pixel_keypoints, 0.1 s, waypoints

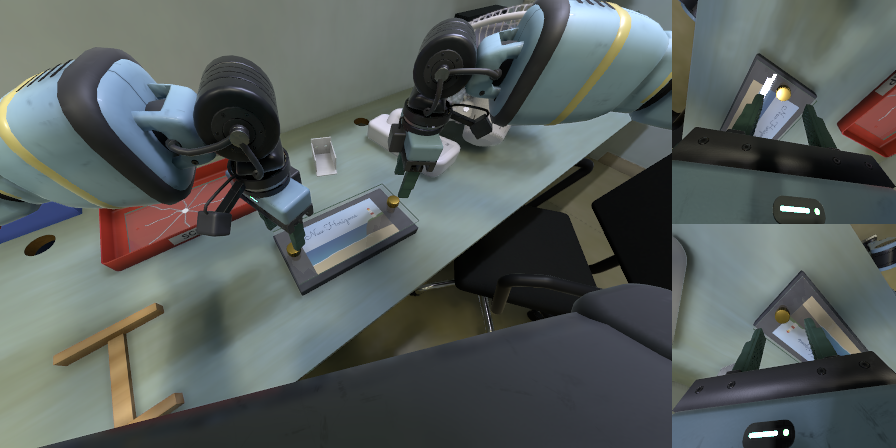R 135 -89 454, -1 57 82, -4 82 -57, 55. L -87 14 380, 1 58 82, -78 -50 37, 55. Base. Camera 1190, 0 -59 -81

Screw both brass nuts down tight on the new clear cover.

R617351349580403405584459416 L385456293410496386448542380 B500500500
